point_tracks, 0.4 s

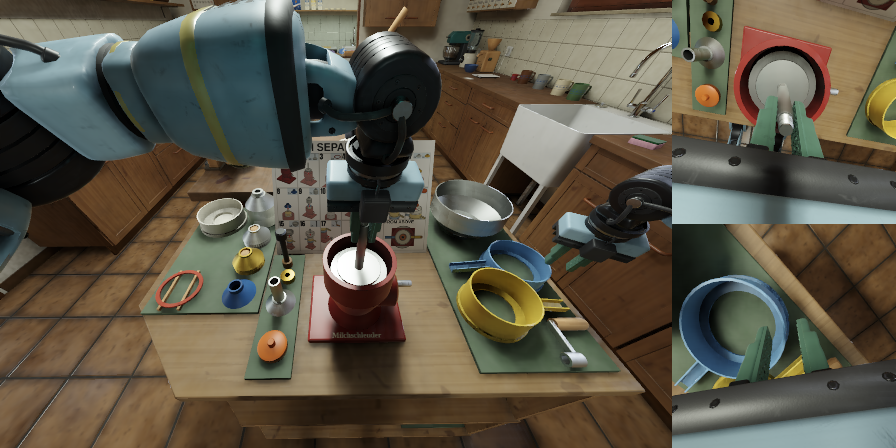R 502 85 499, 10 63 77, 86 33 -38, 28. L 43 15 356, -1 65 76, 100 1 1, 16. Base. Head 0 42. Camera 1287, 0 -74 -67
0: (605.2, 228.0, 0.407)
1: (547.1, 256.8, 0.508)
2: (574.0, 265.4, 0.490)
10: (373.0, 170.3, 0.264)
11: (373.6, 232.7, 0.356)
12: (351.2, 232.6, 0.356)
base: (0.000, 0.000, 0.000)
head: (-0.001, 0.732)

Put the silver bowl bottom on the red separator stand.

0: (605.2, 228.1, 0.407)
1: (547.1, 256.8, 0.508)
2: (574.1, 265.4, 0.490)
10: (372.4, 176.3, 0.270)
11: (368.3, 236.3, 0.362)
12: (355.8, 236.2, 0.362)
